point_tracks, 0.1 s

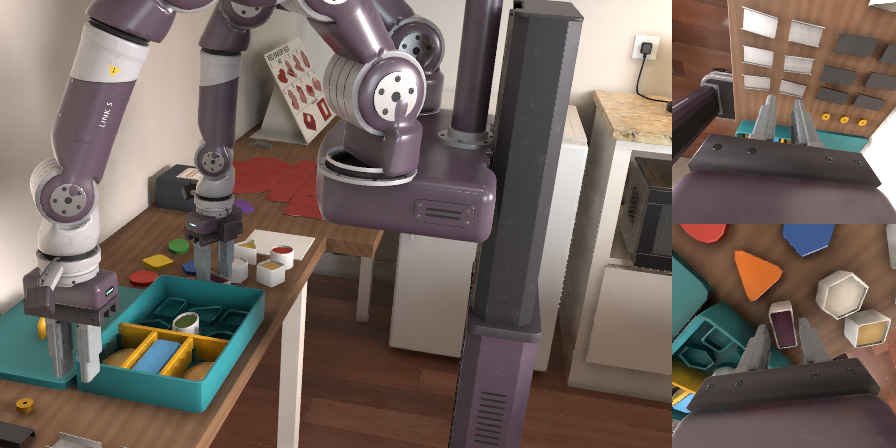R -224 90 1437, -6 93 36, 65 -24 72, 42. L -311 170 939, -6 93 36, -98 -13 18, 24. Base. Camera 669, 6 -93 -37
0: (213.2, 210.8, 1.394)
1: (200.4, 276.8, 1.415)
2: (225.9, 267.1, 1.460)
10: (69.1, 274.3, 0.896)
11: (59.1, 362.0, 0.943)
12: (92.6, 367.8, 0.936)
base: (0.000, 0.000, 0.000)

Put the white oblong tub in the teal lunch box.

0: (213.2, 216.8, 1.398)
1: (200.2, 282.5, 1.420)
2: (225.8, 272.7, 1.464)
10: (68.9, 274.4, 0.896)
11: (59.0, 362.1, 0.943)
12: (92.5, 367.9, 0.936)
